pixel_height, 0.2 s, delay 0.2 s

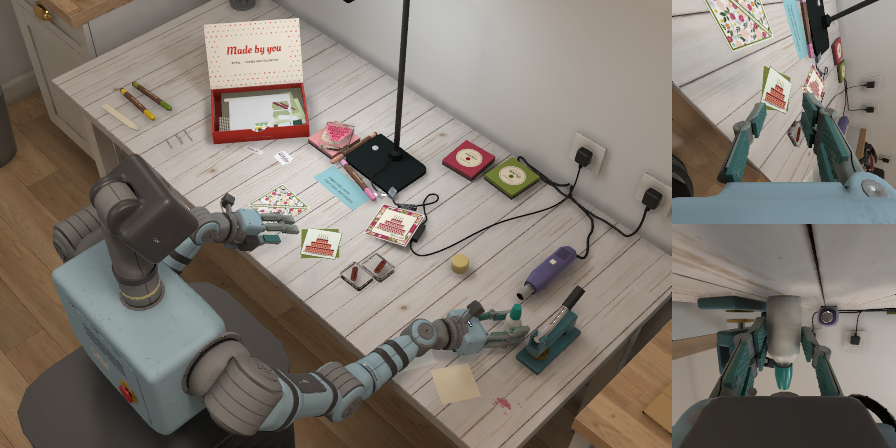R 363 1479 1037, 89 31 35, -36 0 93, 42. L -124 1429 1252, 65 61 46, 65 -76 9, 46. Camera 1527, 0 75 67, 100 0 0

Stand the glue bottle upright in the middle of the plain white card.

R510323052500500500492 L280231098
